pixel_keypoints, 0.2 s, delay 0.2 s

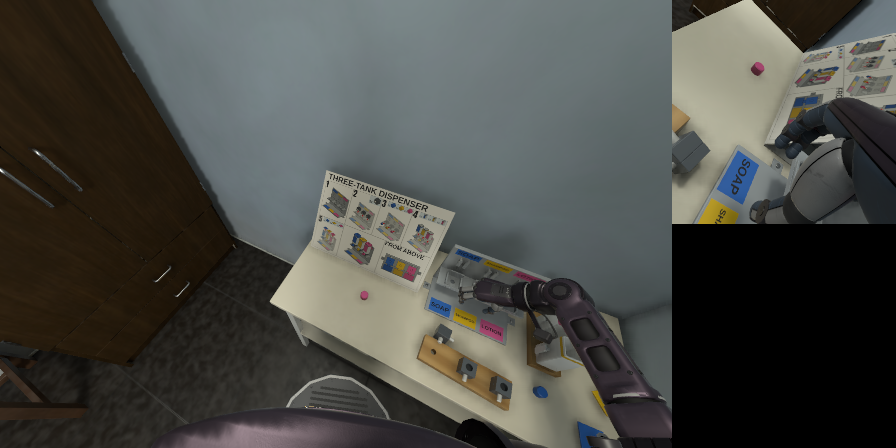R 371 217 644, 0 58 81, -85 -42 30, 47, tips 12 9 105, 20 69 105, 5 69 106, -8 34 56, -18 33 50. Base. Head 7 52. Camera 791, 0 -61 -79

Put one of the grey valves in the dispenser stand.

R659597510649632506621609510t500500500i499500501m500499500r500500500l500500500
